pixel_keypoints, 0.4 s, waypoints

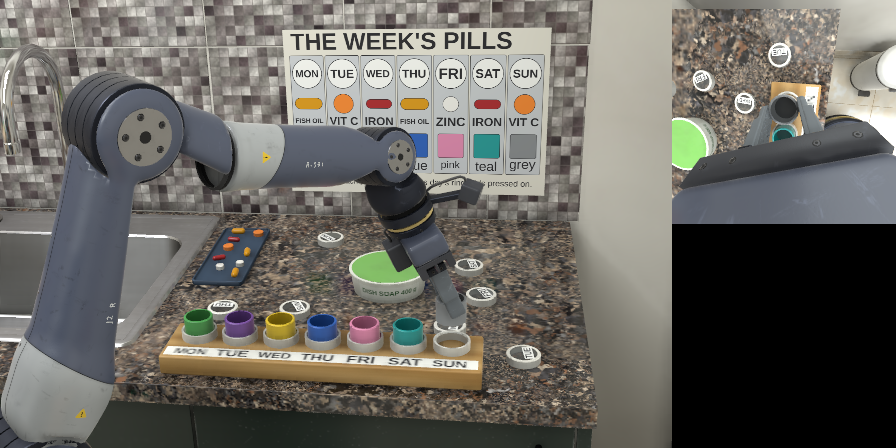R 147 97 1240, 43 80 42, 18 38 -91, 39. Base. Camera 1535, -4 -92 -39

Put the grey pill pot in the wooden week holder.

R577528509607623505617649513 B500500500
